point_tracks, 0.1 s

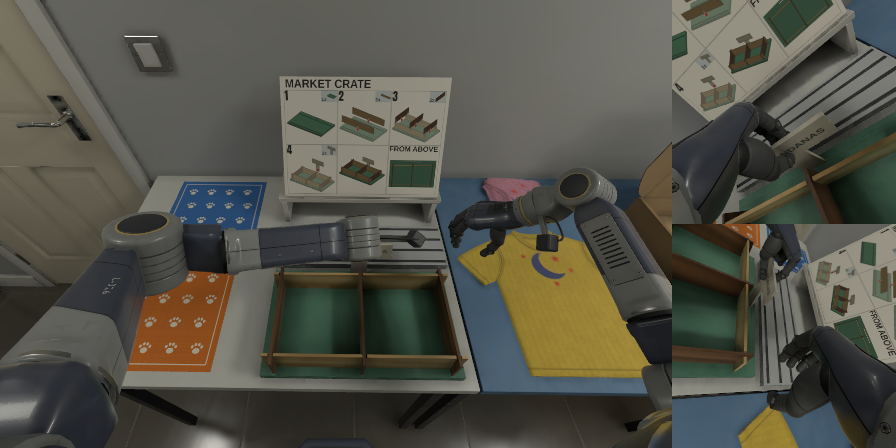R 298 50 702, 0 64 77, -88 -37 31, 43, tips 15 18 125, 21 76 126, 4 76 125, -13 76 121, -27 78 109. L 56 64 739, 1 63 78, -2 78 -63, 1, tips 15 -38 124, 24 -54 126, 6 -54 126, -10 -43 56, -22 -42 51. Base. Head 0 50. Camera 727, 0 -64 -77
0: (489.9, 208.9, 0.610)
1: (484.4, 251.3, 0.692)
2: (455.6, 240.2, 0.712)
3: (0.015, 0.018, 0.125)
4: (0.021, 0.076, 0.126)
5: (0.004, 0.076, 0.125)
6: (-0.013, 0.076, 0.121)
7: (-0.027, 0.078, 0.109)
10: (362.2, 217.6, 0.646)
11: (359.3, 254.5, 0.732)
12: (359.0, 246.9, 0.746)
13: (0.015, -0.038, 0.124)
14: (0.024, -0.054, 0.126)
15: (0.006, -0.054, 0.126)
16: (-0.010, -0.043, 0.056)
17: (-0.022, -0.042, 0.051)
base: (0.000, 0.000, 0.000)
head: (0.001, 0.869)

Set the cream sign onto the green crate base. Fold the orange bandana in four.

0: (489.9, 208.8, 0.610)
1: (484.3, 251.1, 0.692)
2: (455.7, 240.2, 0.711)
5: (0.004, 0.075, 0.125)
6: (-0.013, 0.076, 0.122)
10: (365.6, 221.9, 0.642)
11: (360.7, 256.6, 0.732)
12: (360.5, 249.2, 0.744)
13: (0.016, -0.050, 0.120)
14: (0.022, -0.047, 0.123)
15: (0.006, -0.048, 0.123)
16: (-0.011, -0.043, 0.056)
